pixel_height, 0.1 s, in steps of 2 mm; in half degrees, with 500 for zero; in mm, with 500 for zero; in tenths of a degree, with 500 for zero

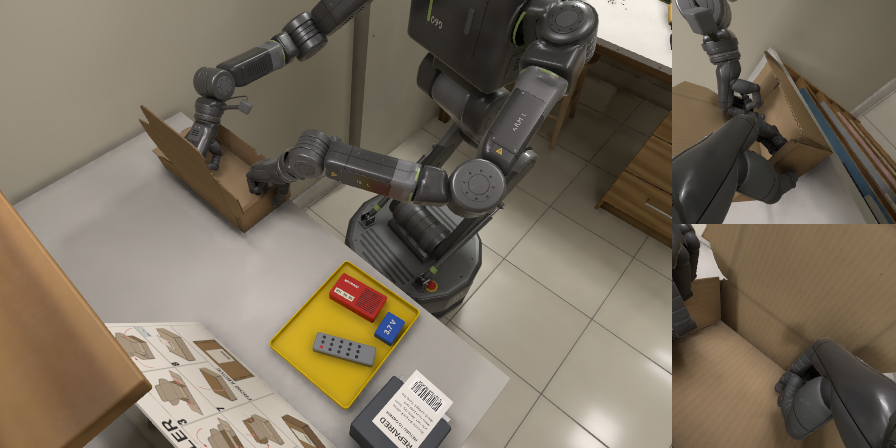R -294 819 718, 8 98 -19, -51 -12 -85, 0, tips 21 44 80, 17 50 125, 6 44 75, -10 40 66, -22 39 60. L -143 798 645, -17 97 -17, 75 2 -66, 15, tips 17 -33 123, 23 -62 123, 7 -62 122, -10 -43 56, -22 -41 51. Base. Camera 1664, 1 81 58, 100 -1 0

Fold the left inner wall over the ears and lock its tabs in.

R211181417502500499500t500500500i499502500m500500500r500500500l500500500 L270203424500500498485t502473489i500507498m500508498r500500501l500500501 B500500500
